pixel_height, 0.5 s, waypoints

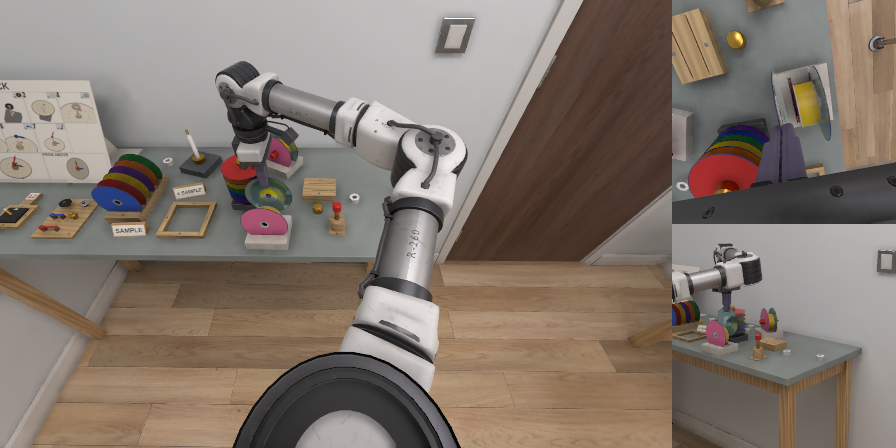R -173 449 523, 0 100 0, -2 0 -100, 0. Base. Camera 618, 0 76 65, 100 0 0

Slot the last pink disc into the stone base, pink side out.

R261188148 B500500500
